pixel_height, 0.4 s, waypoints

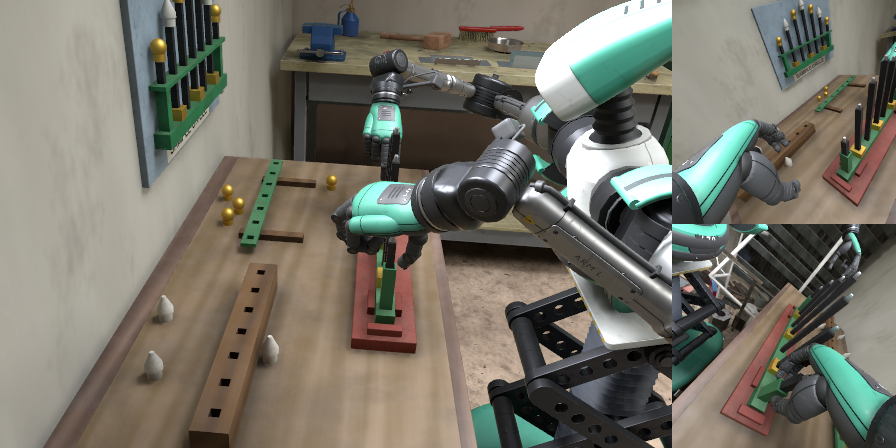R 131 484 1117, 1 100 -1, -7 -1 -100, 24, tips 15 27 124, 24 66 125, 6 66 125, -10 43 56, -22 41 51. L 73 370 619, 0 93 37, 86 19 -47, 53, tips 15 -15 124, 23 -83 126, 6 -83 125, -10 -40 66, -21 -39 60. Base. Camera 615, 2 48 88, 100 -5 0

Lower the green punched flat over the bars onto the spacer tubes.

R389149180500500500508t500496500i500504500m500504500r500498508l501498506 L338235211494488497491t500497500i500507500m500507500r500500500l501500500 B500500500
